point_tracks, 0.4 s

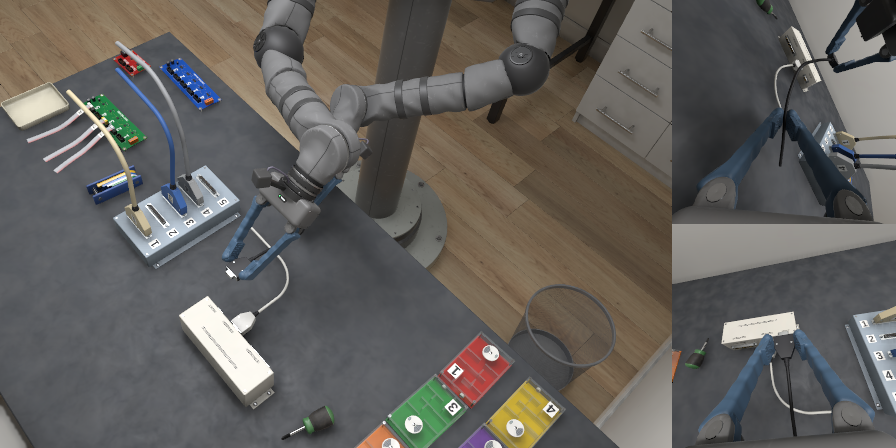R -163 67 1079, -62 76 19, -67 -64 38, 31. L -76 -23 1250, -45 88 -16, -71 -47 -53, 2. Camera 1073, 8 -57 -82
0: (281.6, 208.4, 1.056)
1: (248.6, 272.3, 1.070)
2: (230.5, 252.8, 1.089)
10: (324.0, 159.4, 1.270)
11: (292.2, 208.9, 1.244)
12: (300.6, 214.3, 1.256)

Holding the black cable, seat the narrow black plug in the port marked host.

0: (278.3, 230.4, 1.102)
1: (241.0, 285.3, 1.121)
2: (234.2, 277.7, 1.129)
10: (336.5, 172.5, 1.263)
11: (292.0, 212.8, 1.247)
12: (298.7, 219.4, 1.255)
